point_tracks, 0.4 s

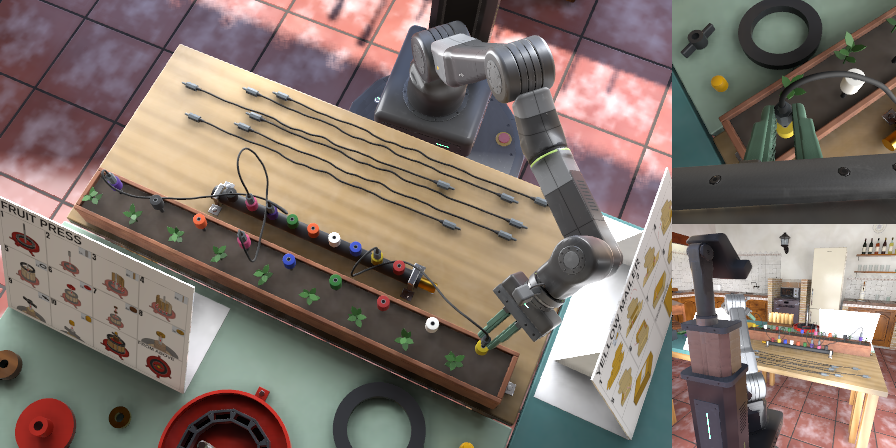R 274 202 1366, -56 64 52, -56 -76 33, 14. Base. Camera 1519, -3 -38 -92
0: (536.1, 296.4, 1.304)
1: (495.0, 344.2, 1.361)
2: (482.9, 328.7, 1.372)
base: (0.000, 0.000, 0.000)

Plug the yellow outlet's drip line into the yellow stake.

0: (534.8, 298.6, 1.324)
1: (490.9, 343.0, 1.380)
2: (483.9, 334.0, 1.386)
